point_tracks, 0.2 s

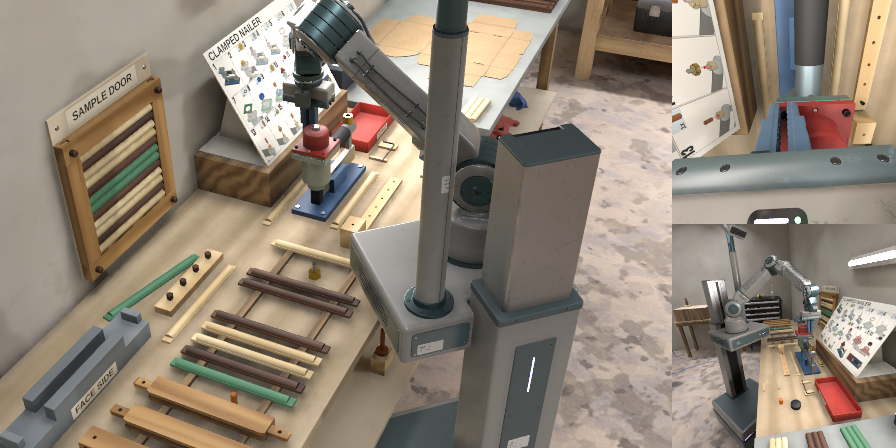R -61 -222 1970, 0 80 60, 93 22 -30, 7. Base. Camera 1179, -1 -81 -59
0: (307.4, 81.2, 1.898)
1: (303.4, 126.7, 1.974)
2: (313.9, 128.8, 1.966)
base: (0.000, 0.000, 0.000)

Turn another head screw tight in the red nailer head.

0: (307.3, 81.3, 1.898)
1: (299.8, 127.0, 1.973)
2: (317.3, 128.6, 1.967)
